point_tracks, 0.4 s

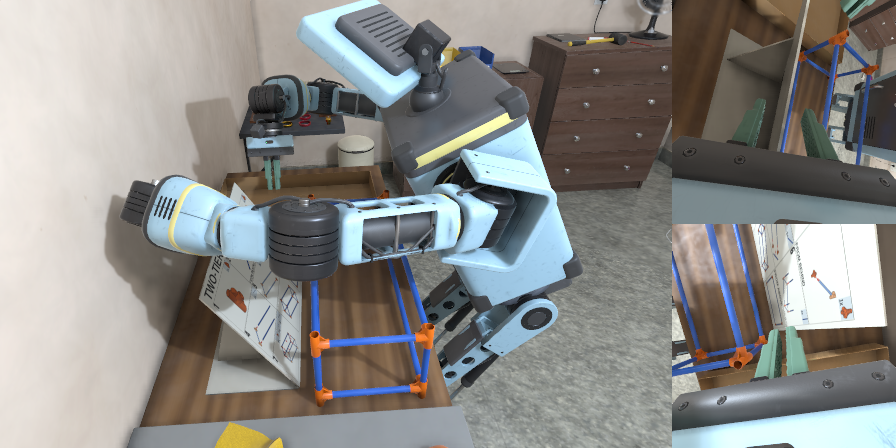R -157 -99 1093, 5 98 20, -100 6 -3, 8. L -238 23 912, 38 26 89, 86 -46 -23, 44. Base. Camera 770, -3 -83 -55
0: (269.0, 135.4, 1.069)
1: (278.4, 183.4, 1.094)
2: (267.5, 184.1, 1.093)
10: (182.6, 219.0, 0.805)
11: (234.2, 227.1, 0.905)
12: (209.9, 240.9, 0.920)
base: (0.000, 0.000, 0.000)

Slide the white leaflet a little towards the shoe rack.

0: (269.0, 135.4, 1.069)
1: (278.7, 183.4, 1.094)
2: (267.3, 184.1, 1.093)
10: (183.0, 219.4, 0.806)
11: (226.9, 231.7, 0.910)
12: (217.7, 236.9, 0.916)
